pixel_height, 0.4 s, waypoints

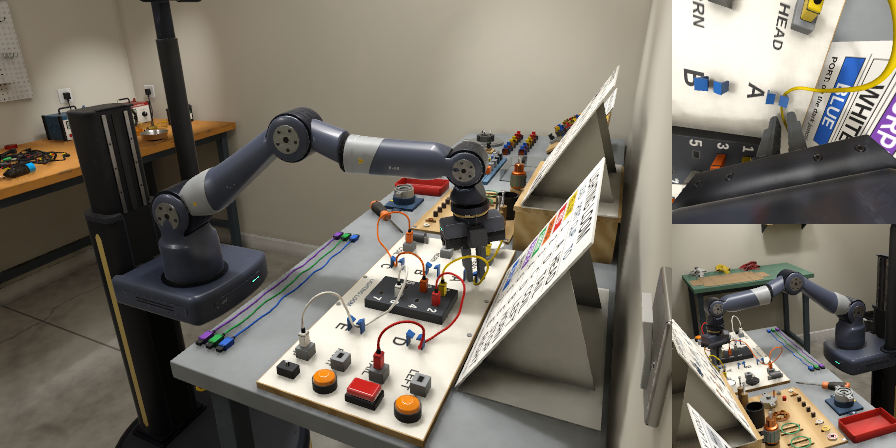R 246 464 860, 11 99 0, 99 -11 3, 12. Base. Camera 511, -2 37 93, 100 6 0

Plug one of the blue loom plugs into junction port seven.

R472249097506502499500 B500500500
